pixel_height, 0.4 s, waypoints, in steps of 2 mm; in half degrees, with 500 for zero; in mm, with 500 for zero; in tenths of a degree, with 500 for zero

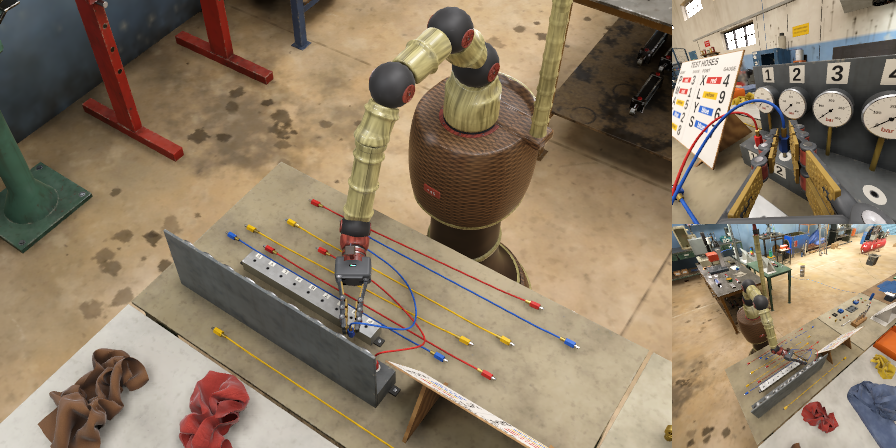R -55 1661 1093, -6 17 -98, -100 2 7, 17. Base. Camera 1792, -4 76 65, 100 6 0

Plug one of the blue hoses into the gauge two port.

R349336058496505501483 B500499500
